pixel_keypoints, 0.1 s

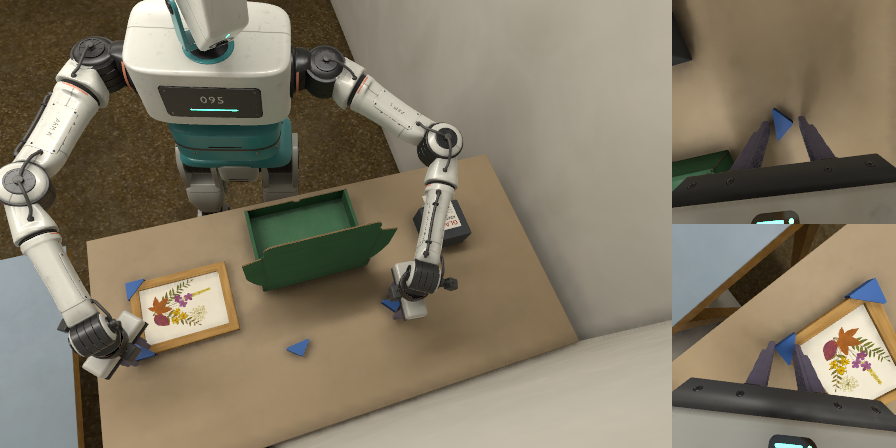R -469 307 994, -11 41 91, 45 -79 41, 33. L 157 213 1111, -10 40 91, 19 91 -37, 54. Base. Camera 1959, 10 -40 -91

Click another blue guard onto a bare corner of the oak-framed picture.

R286681506299702509309680503 L569601500
